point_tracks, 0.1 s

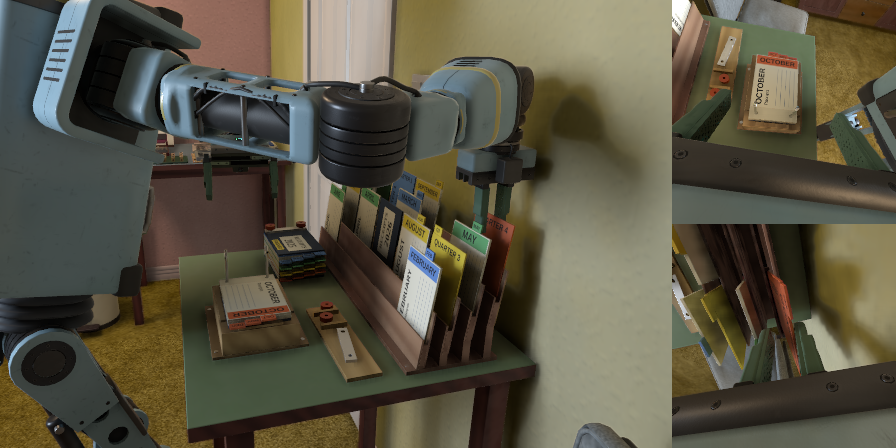R 248 -1 821, 1 94 33, 95 -11 28, 24. L -177 -61 964, 14 86 -49, -98 4 -20, 110. Base. Camera 470, 2 -95 -31
0: (496.3, 148.4, 0.781)
1: (477.1, 223.7, 0.814)
2: (500.8, 220.8, 0.827)
10: (238.5, 140.8, 1.022)
11: (205.9, 191.7, 0.951)
12: (275.7, 189.6, 0.976)
base: (0.000, 0.000, 0.000)

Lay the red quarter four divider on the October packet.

0: (496.3, 148.3, 0.781)
1: (483.6, 222.8, 0.818)
2: (494.4, 221.5, 0.824)
10: (238.4, 140.9, 1.022)
11: (205.8, 191.7, 0.951)
12: (275.6, 189.6, 0.977)
